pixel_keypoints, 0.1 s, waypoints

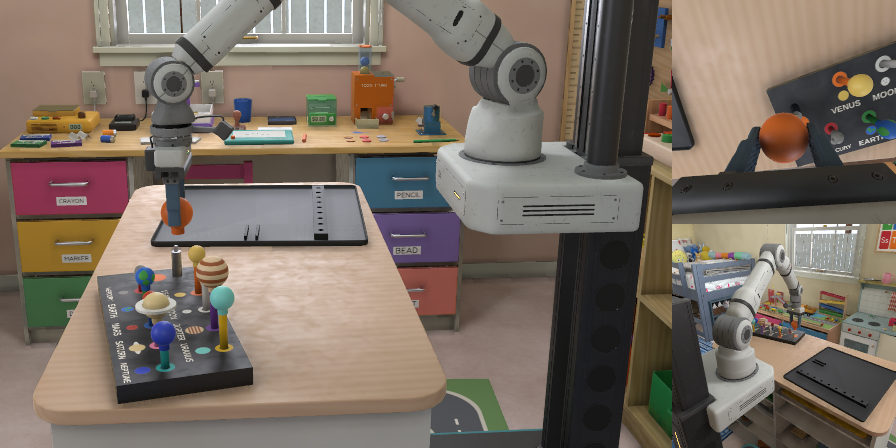R -269 -18 1466, 0 95 31, 5 31 -95, 52. Base. Camera 553, 1 -95 -30

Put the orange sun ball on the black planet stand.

R335392490341489487337505493 B500500500
